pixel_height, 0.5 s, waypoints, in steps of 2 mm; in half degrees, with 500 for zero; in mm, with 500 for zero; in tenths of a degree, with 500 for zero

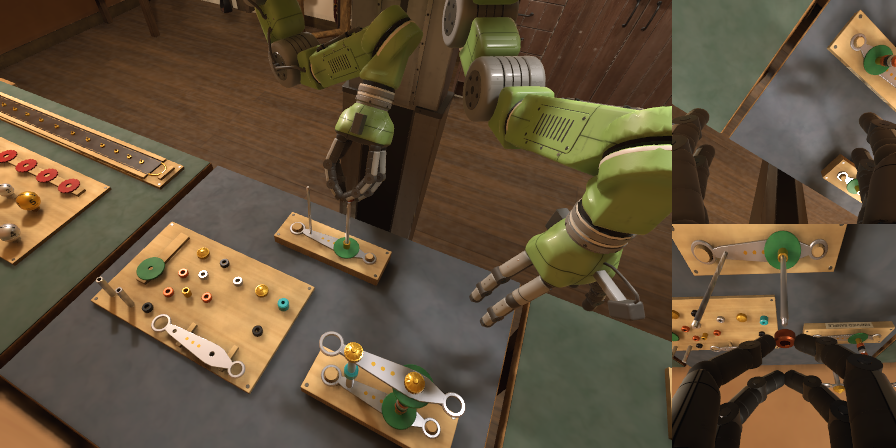R 25 470 461, -26 82 -51, 89 0 -45, 15, tips 18 -14 147, 18 17 147, -18 6 146, -18 -6 146. L 279 459 247, 0 100 0, -99 0 -16, 126, tips 18 74 147, 18 -74 147, -18 -74 147, -18 74 147. Base. Camera 1540, 1 77 64, 100 -1 0

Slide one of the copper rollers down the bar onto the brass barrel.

R345220496500500500485t500505498i500493498m500496499r500504499 L533298540
